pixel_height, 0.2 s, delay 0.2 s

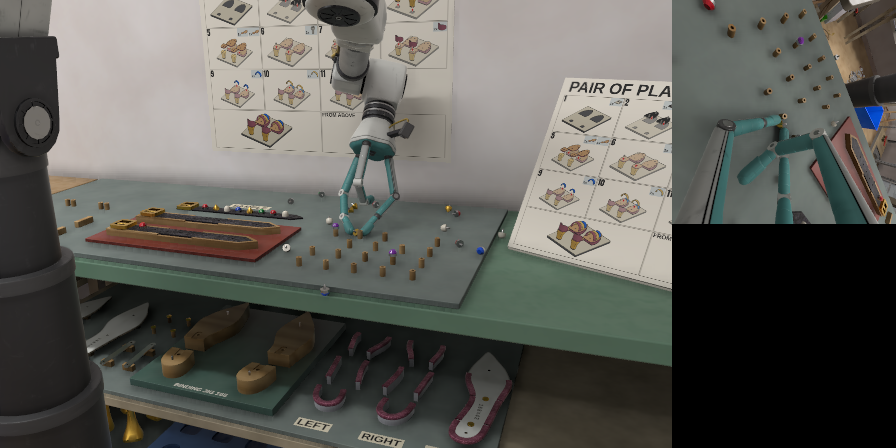R 26 336 1046, -22 79 -57, -95 -30 -5, 34, tips 0 -13 201, -38 -22 123, -11 7 200. Base. Camera 361, -1 30 95, 100 3 0

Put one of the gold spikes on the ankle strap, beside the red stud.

R356226025500500500484t500504498i500500500m505495498 B500500500
